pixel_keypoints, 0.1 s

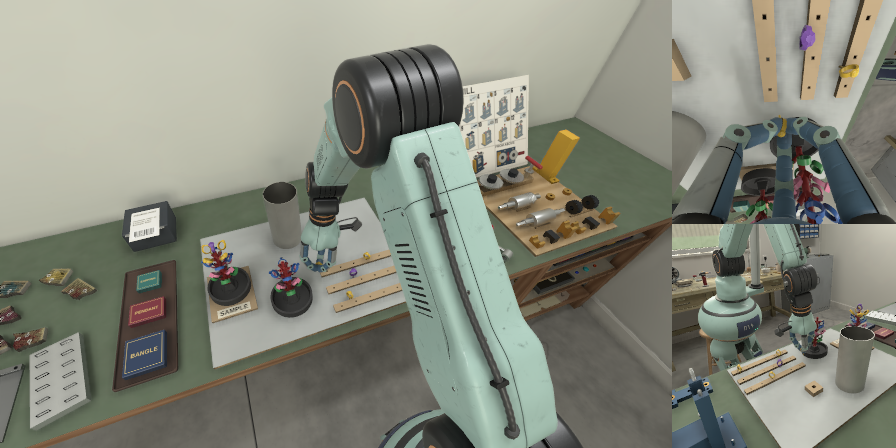R -44 106 810, -9 78 62, -17 60 -78, 0, tips 0 -8 146, 5 3 146, -6 4 146. Base. Camera 736, 0 -69 -73

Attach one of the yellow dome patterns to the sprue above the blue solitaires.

R483501491482552492480561492t500508496i489493493m510493493
